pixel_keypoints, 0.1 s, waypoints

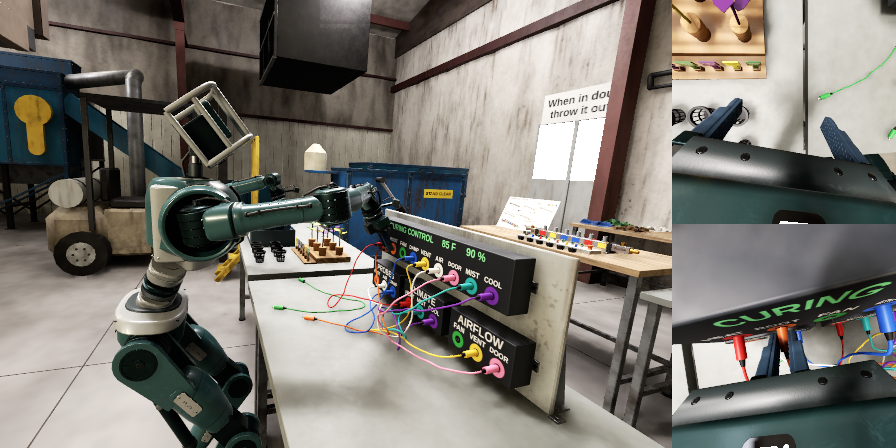R 181 78 1125, 42 85 32, 34 18 -92, 13. L -212 0 1465, 32 93 19, 10 17 -98, 110. Base. Camera 469, 5 -99 -16

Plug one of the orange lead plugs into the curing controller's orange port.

R537488500546529510555536489 L443461500 B500500500
